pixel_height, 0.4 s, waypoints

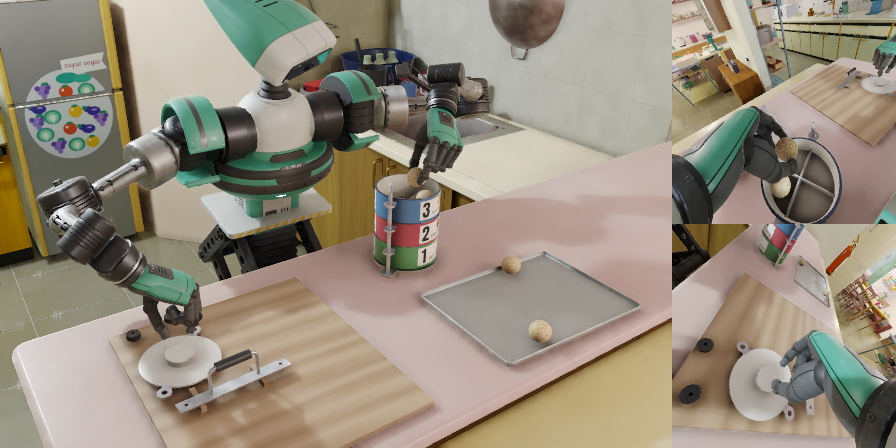R -257 621 861, 0 100 1, 94 -1 33, 12, tips 15 27 125, 15 66 125, 6 43 74, -10 40 66, -22 39 60. L 157 497 1198, -40 90 -16, -24 7 97, 21, tips 15 -22 124, 15 -72 125, 6 -43 71, -10 -41 63, -21 -39 57. Base. Camera 701, 0 45 89, 100 1 0

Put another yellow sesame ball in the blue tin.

R177328080500500500501t500500500i500500500m500500501r500500500l500500500 L391172201500501500497t500498500i500502500m500500500r500500500l500500500 B500500500
